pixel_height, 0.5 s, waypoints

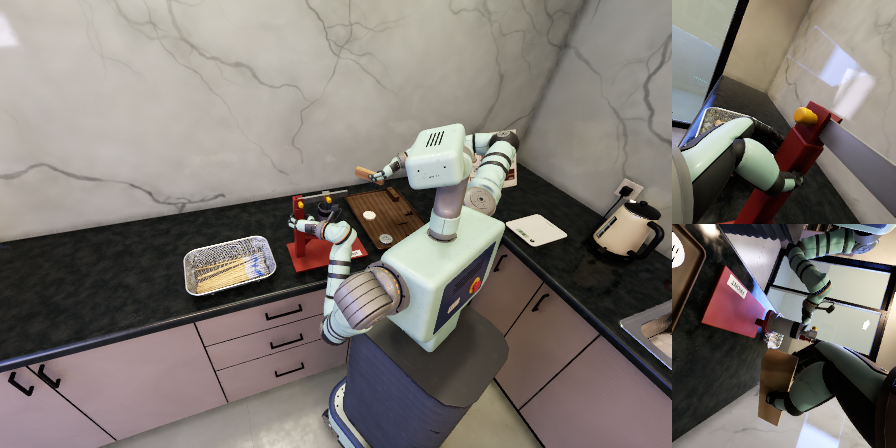R 184 665 1107, -69 57 44, -54 0 -84, 17, tips 13 25 104, 19 55 105, 3 55 105. L -97 705 880, -33 26 91, 94 1 34, 29, tips 13 -19 104, 18 -61 106, 2 -61 105. Base. Camera 918, 3 64 77, 100 -5 0

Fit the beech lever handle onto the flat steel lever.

R377183274500430500485t502524491i498484494m501491496 L299215213500500500486t502475492i499519494m501511496 B500500500
